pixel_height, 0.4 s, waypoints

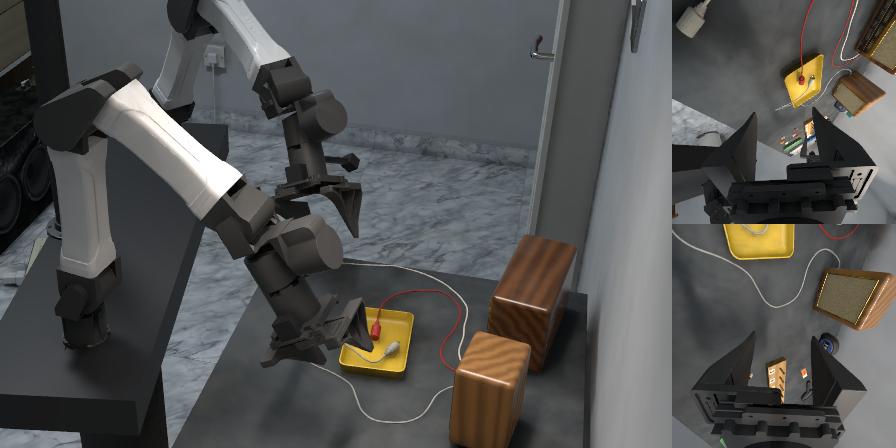R 30 841 1042, 49 86 -17, 81 -52 -26, 75. L 16 839 1332, 20 77 -60, 84 -45 -30, 75. Camera 958, 1 52 85, 100 -2 0

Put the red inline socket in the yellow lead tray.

done
